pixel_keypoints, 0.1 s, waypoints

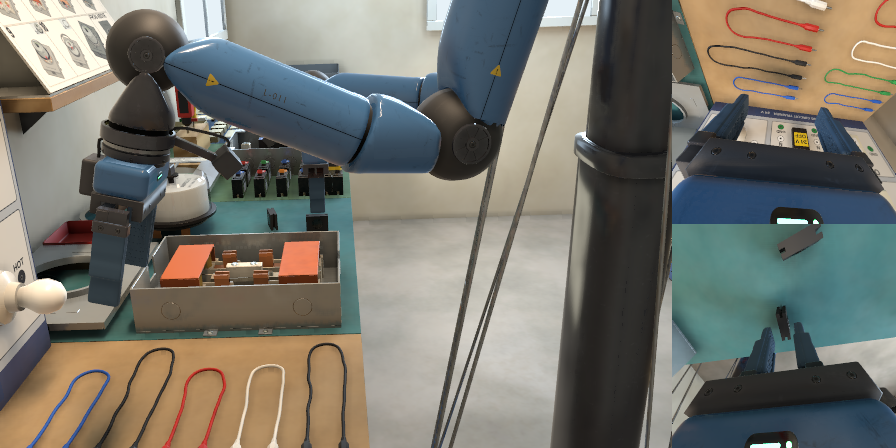R -36 -40 1318, 3 94 35, -2 -34 94, 29. L -220 49 677, -21 93 29, 2 30 -95, 94. Base. Camera 475, -3 -94 -35

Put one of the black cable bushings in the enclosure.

R478398506481490506480478506 L299402498267603499300541499 B500500500
